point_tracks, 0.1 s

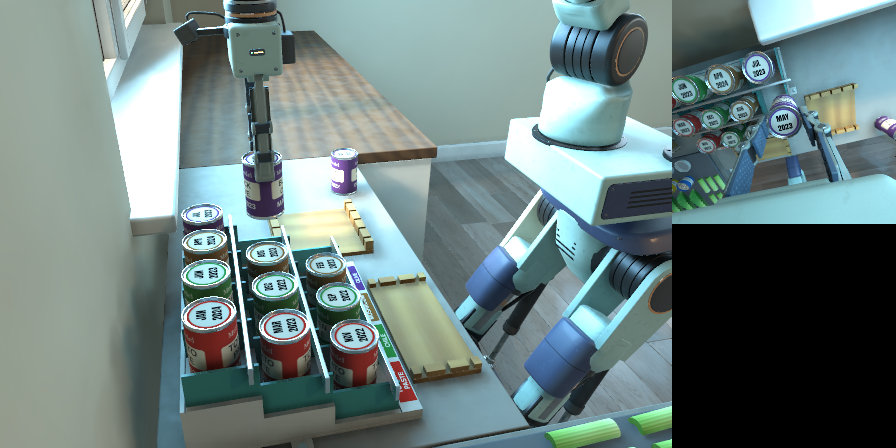R -103 -93 787, 0 87 49, -22 -48 85, 53. Base. Camera 1299, 0 -88 -48
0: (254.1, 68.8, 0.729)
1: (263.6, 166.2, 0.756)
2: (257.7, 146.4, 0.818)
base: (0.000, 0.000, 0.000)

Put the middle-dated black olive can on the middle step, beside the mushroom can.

0: (250.6, 82.3, 0.717)
1: (259.5, 178.9, 0.749)
2: (254.8, 161.6, 0.800)
